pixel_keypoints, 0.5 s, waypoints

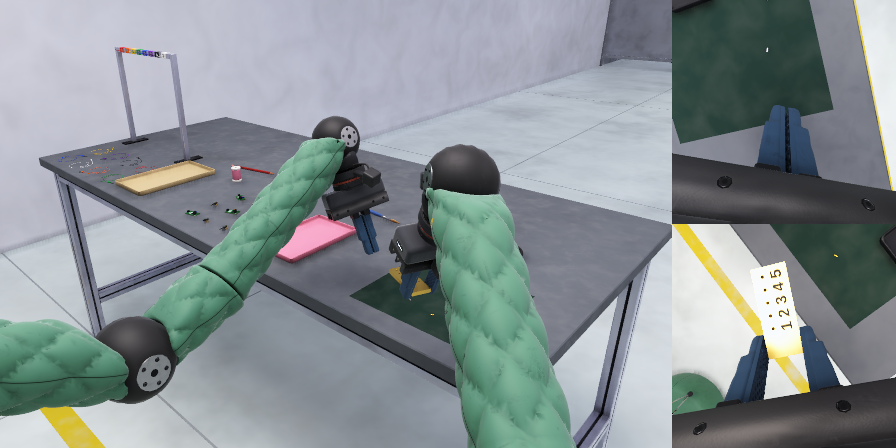R 120 90 800, -13 67 73, 94 -16 31, 30. L 65 43 1037, 32 93 17, -92 35 -20, 1. Camera 550, -2 -91 -41

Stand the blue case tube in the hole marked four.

R602510501575592507587588495 L485454442528530391535523396
